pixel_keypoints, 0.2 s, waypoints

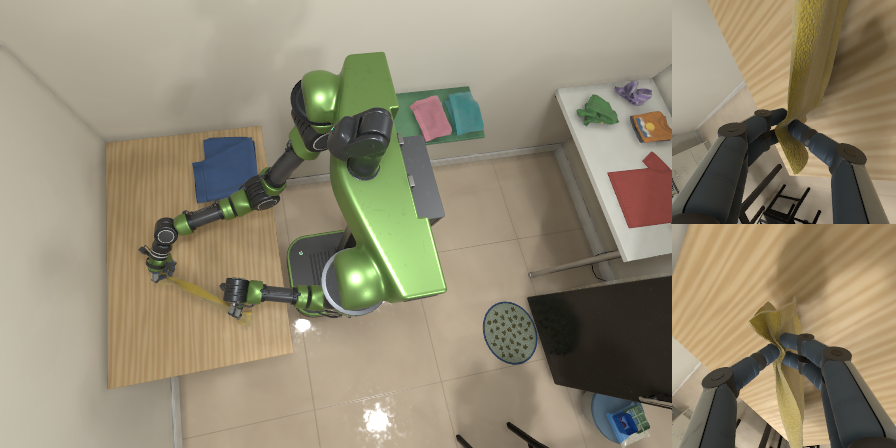R -643 187 1339, -20 49 85, 41 -74 53, 0, tips 0 -13 143, 12 4 146, -12 4 145. L -367 331 1321, -32 71 63, 32 -55 77, 0, tips 0 12 143, 12 -4 146, -12 -3 145. Base. Camera 1524, 9 -29 -95

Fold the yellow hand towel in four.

R323553499329575499332569499t500528484i500477487m500479488 L407602500403627499400633499t500473484i500525485m500522487 B500500500
